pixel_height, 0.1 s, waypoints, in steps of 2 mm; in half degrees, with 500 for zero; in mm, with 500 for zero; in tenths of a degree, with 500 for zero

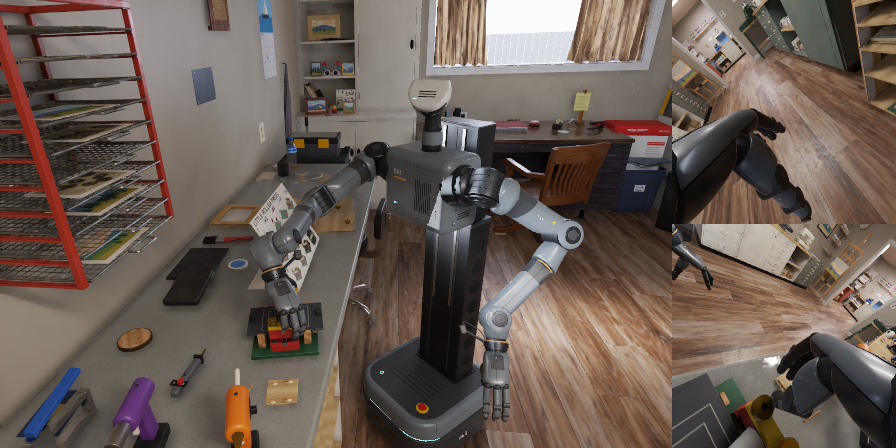R -139 702 908, 0 100 0, 49 0 -87, 26, tips 17 28 123, 26 70 125, 6 71 125, -13 40 67. L 388 935 868, 0 100 1, 18 -1 98, 96, tips 17 13 122, 29 -106 123, 6 -107 125, -18 -107 121. Base. Camera 1568, -2 41 91, 100 4 0

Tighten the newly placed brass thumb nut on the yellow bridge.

R290321433500500500504t498495501i500501500m500501500r500500499 L486397317500500500500 B500500500
